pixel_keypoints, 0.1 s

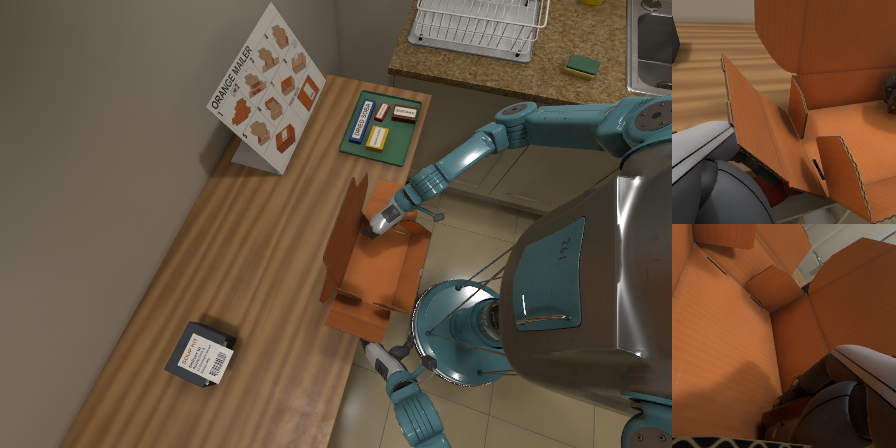R 108 22 897, -22 29 93, -79 50 -35, 0, tips 14 43 123, 21 54 125, 5 54 126. L 137 267 763, 43 -26 87, 90 16 -40, 76, tips 15 -1 124, 21 -92 126, 4 -92 125. Base. Camera 1762, -7 -38 -92

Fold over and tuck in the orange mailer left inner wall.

R552493511540508510534514511t509535480i497472484m500482489 L551693484573656512537644487t500500500i500500499m500500500 B500500500
